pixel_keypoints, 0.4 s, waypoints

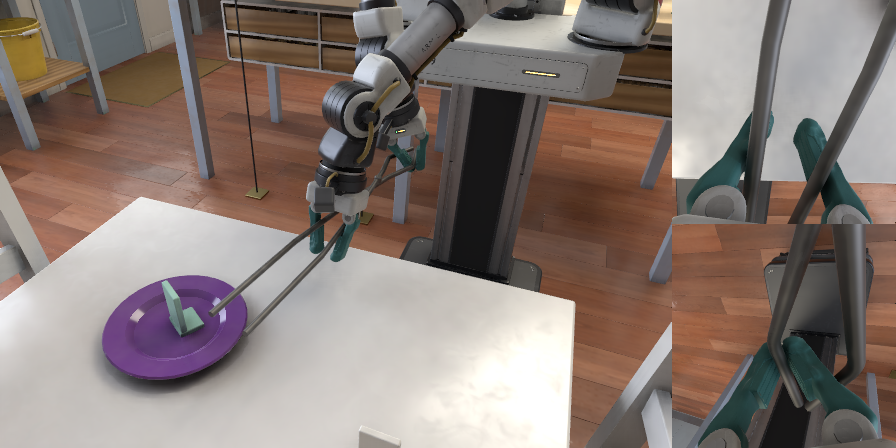R 136 -105 892, 35 77 53, -91 14 39, 0. L -11 33 725, -17 92 37, -87 -32 39, 17. Camera 1227, -1 -82 -58

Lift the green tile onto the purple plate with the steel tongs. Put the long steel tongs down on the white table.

R518304509535390532524395522 L521416494505541481529543500
